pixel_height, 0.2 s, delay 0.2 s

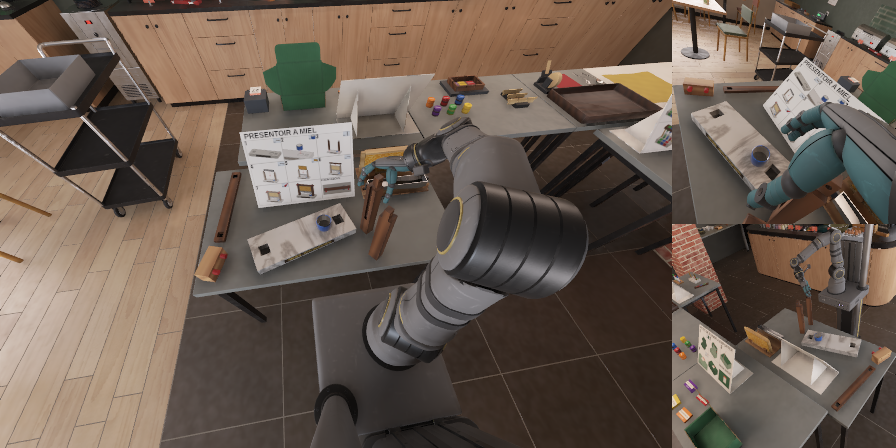R 97 441 392, -31 90 -30, -70 -1 71, 72, tips 13 -3 104, 18 81 105, 4 82 106. Base. Camera 771, 0 84 55, 100 0 0

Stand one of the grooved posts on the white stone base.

R393201315486495513501i500500500m500500500 B500500500
